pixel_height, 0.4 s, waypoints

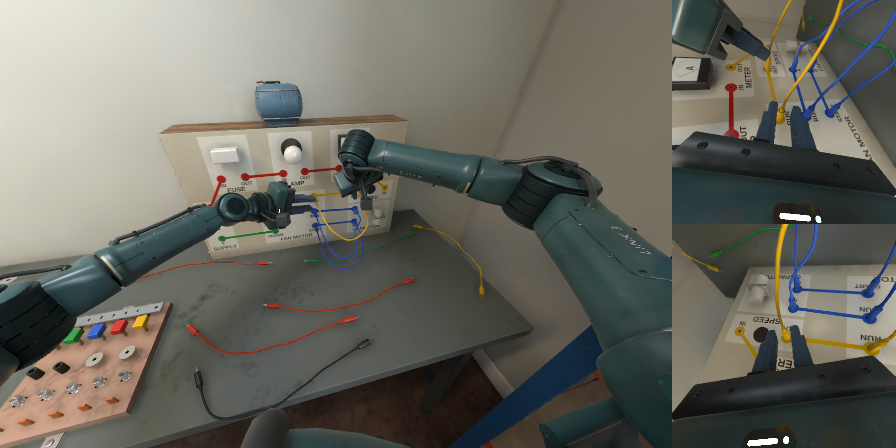R 65 291 567, 12 76 64, -91 34 -24, 19. L -74 305 533, 70 30 65, -32 94 -8, 19. Base. Head -14 35. Camera 496, 0 57 82, 100 0 0

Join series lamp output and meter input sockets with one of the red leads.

R334206218494500521500 L259221203494497543500 B500500500 E499500
